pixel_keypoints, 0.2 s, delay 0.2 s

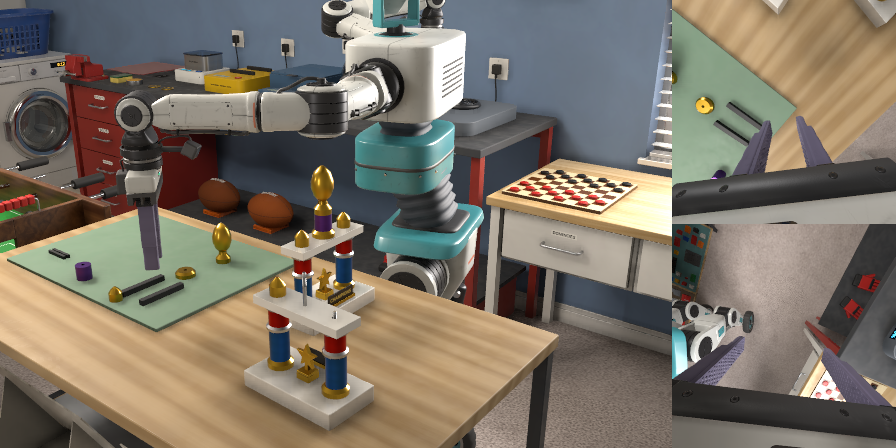R 280 -407 2231, 1 94 35, 40 -33 85, 128. L -321 58 1310, 1 94 35, 14 35 -93, 41. Base. Camera 1506, -1 -94 -35

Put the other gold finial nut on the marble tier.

R593235500 L293455529303558531296540526 B500500500
